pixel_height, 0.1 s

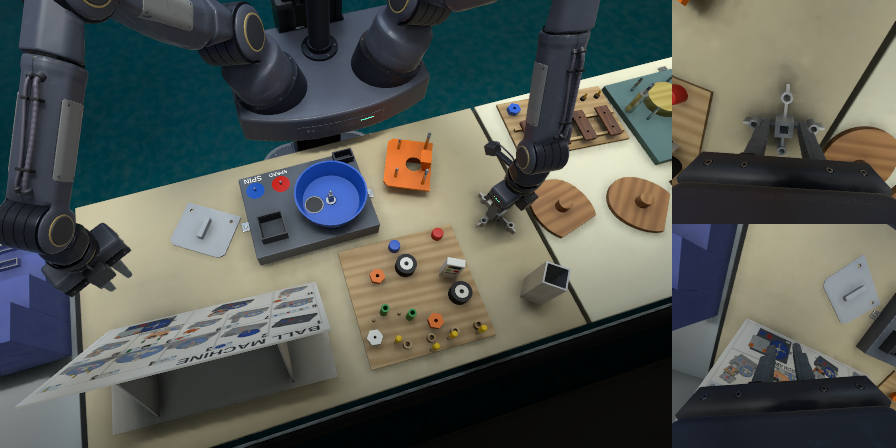R -394 729 226, 0 100 -1, 70 0 71, 24. L 372 882 438, 0 100 0, 83 0 55, 40. Base. Camera 913, 0 91 41, 100 0 0

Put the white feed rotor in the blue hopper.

R115277184 L498207031 B500500500
